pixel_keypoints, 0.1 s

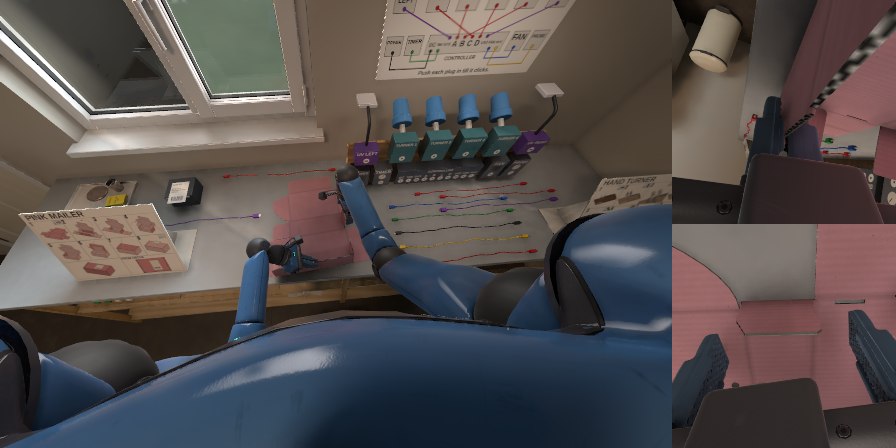R 38 -52 928, 0 46 89, 33 84 -44, 94. L -85 149 846, 70 31 64, -19 -79 58, 7. Base. Camera 887, 0 -48 -88

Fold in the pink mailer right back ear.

R510456506507464506512499502 L450547502476554497477560505 B500500500
